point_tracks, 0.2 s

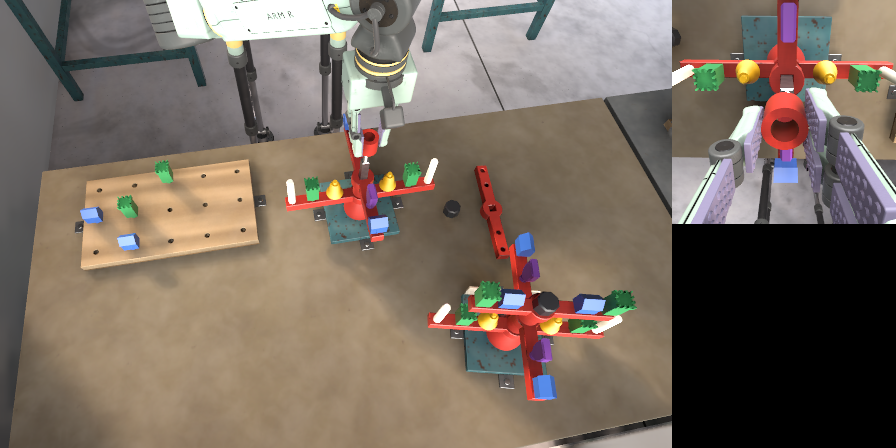R 51 -132 692, -2 45 89, -98 16 -10, 28. Camera 776, 2 -46 -89
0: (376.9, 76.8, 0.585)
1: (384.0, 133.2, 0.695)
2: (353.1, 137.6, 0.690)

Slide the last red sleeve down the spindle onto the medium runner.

0: (374.9, 80.6, 0.587)
1: (373.2, 137.9, 0.695)
2: (360.3, 139.7, 0.692)
